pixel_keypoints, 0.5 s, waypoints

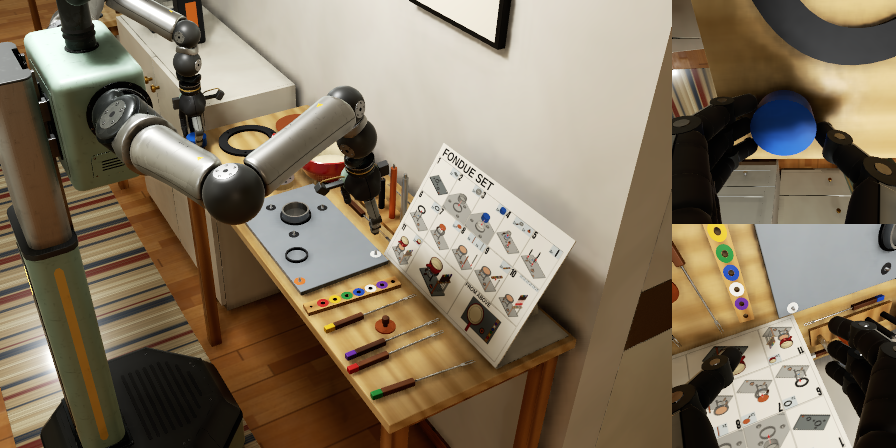R 63 -28 1629, 10 57 82, -36 -74 56, 79, tips 0 -49 145, 23 47 147, 0 47 147, -23 47 146. L -409 -257 2244, -1 79 62, 37 57 -73, 54, tips 0 36 145, 23 -32 146, 0 -36 147, -23 -32 146. Base. Camera 1135, -1 -81 -59

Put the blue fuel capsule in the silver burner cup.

R524426500536502501520455499t500500500i500500500r500500500 L357307493363369496358355491t500486498i500508499m500514498r500508500 B500500500
